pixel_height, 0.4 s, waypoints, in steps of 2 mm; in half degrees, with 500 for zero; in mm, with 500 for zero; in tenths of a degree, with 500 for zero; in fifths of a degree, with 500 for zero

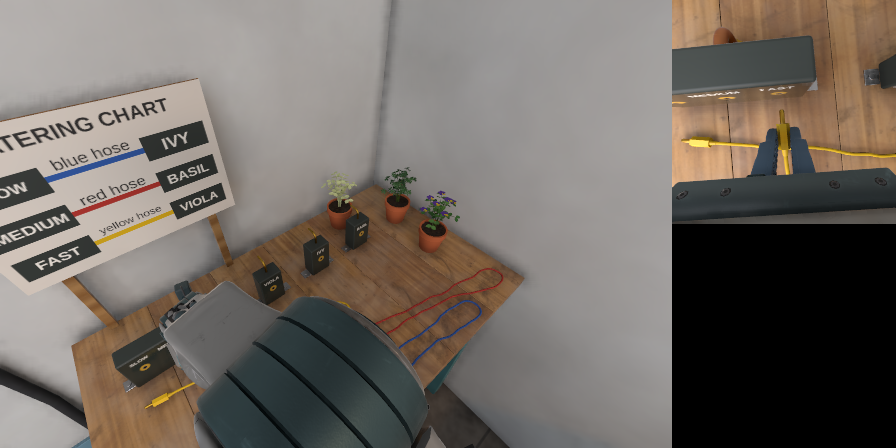R -259 625 293, -21 94 27, 77 -1 63, 13. Base. Head 46 43. Camera 1549, 0 68 73, 100 0 0

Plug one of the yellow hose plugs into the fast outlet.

R209344462500499500487 B500500500
